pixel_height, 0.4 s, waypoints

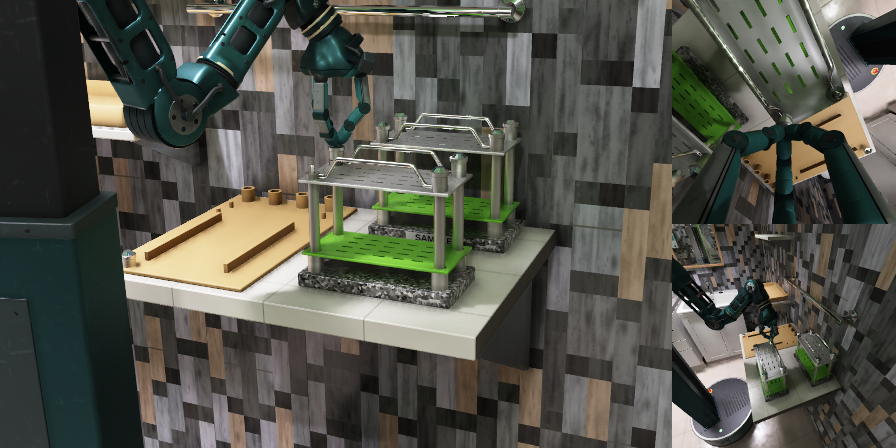R -11 313 1352, 0 100 1, -100 0 -4, 1, tips 0 -8 151, 8 5 151, -8 5 151. Base. Camera 525, -1 32 95, 100 3 0

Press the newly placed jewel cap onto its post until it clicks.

R334147193500500501499t500502499i496498498m504498498
